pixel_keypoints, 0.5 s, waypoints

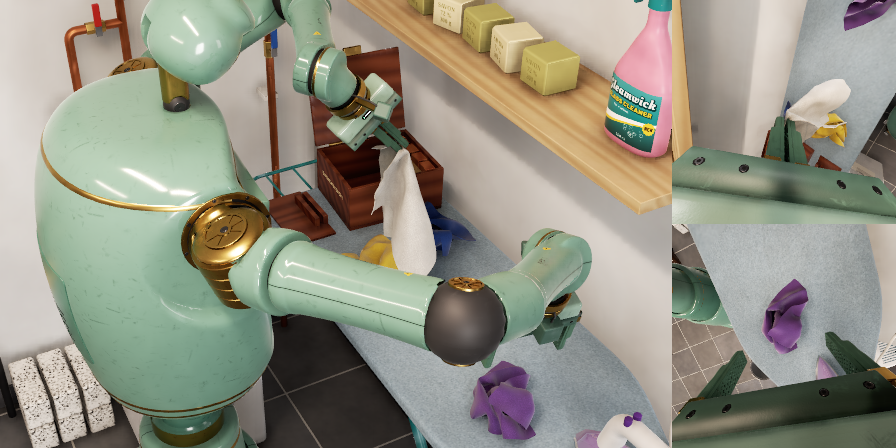R 280 187 1435, -7 66 74, 95 -19 26, 110. L 101 -132 1569, 60 45 66, -67 74 10, 2. Base. Camera 2016, -1 -82 -58

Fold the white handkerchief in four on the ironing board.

R694616497635678509704653505 L527321499556395501567377504 B500500500
